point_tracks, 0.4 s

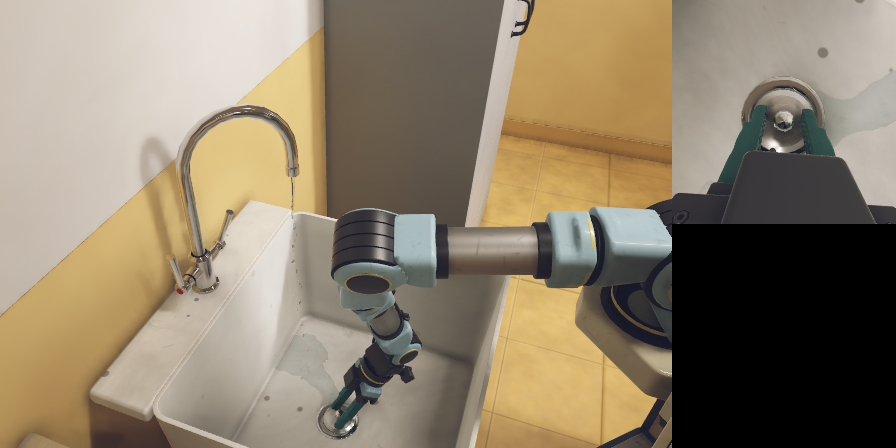R 6 401 1218, -46 73 50, -15 -62 77, 34. Camera 1099, 0 -78 -63
0: (365.7, 378.9, 1.158)
1: (339.7, 424.4, 1.197)
2: (335.8, 401.8, 1.239)

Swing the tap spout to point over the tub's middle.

0: (367.1, 371.5, 1.144)
1: (341.9, 422.9, 1.174)
2: (336.1, 390.4, 1.234)
